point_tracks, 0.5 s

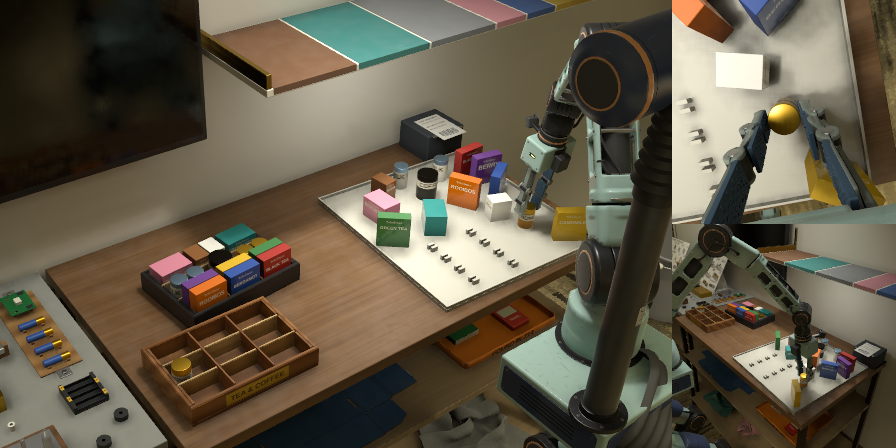R 431 -47 2030, -12 73 67, 82 -31 49, 36. Base. Camera 1163, 3 -83 -56
0: (543.1, 160.1, 1.949)
1: (519.3, 205.6, 2.016)
2: (537.1, 198.1, 2.044)
base: (0.000, 0.000, 0.000)

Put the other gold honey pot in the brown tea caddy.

0: (544.1, 151.8, 1.936)
1: (521.1, 197.4, 2.005)
2: (536.9, 190.7, 2.029)
